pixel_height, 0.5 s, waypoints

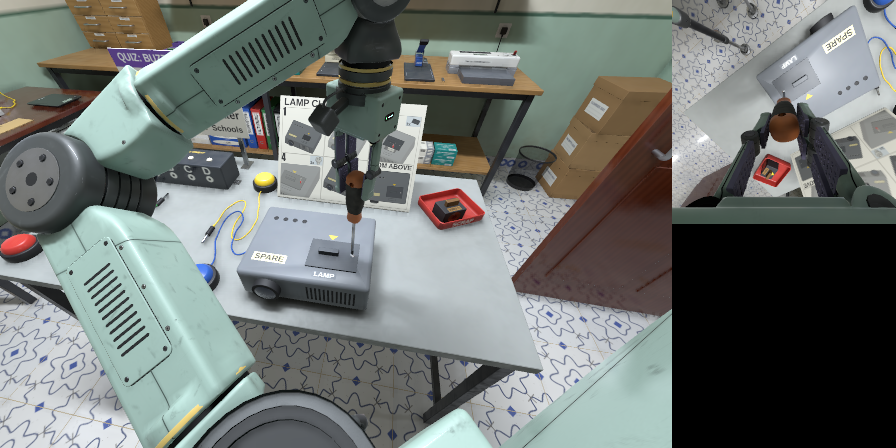R 34 253 347, 0 100 0, -73 0 69, 32. Base. Head -27 45. Camera 540, 0 71 71, 100 0 0

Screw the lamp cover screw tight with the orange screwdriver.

R356182288501365499469
